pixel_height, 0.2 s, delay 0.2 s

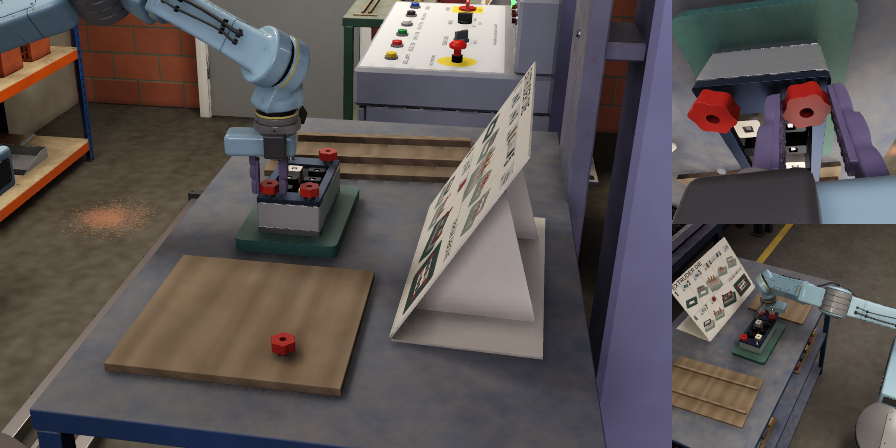R -85 518 1235, 0 100 1, -100 0 6, 29. Base. Camera 615, 0 43 90, 100 0 0

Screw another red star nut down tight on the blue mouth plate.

R274188095501605501471 B500500500
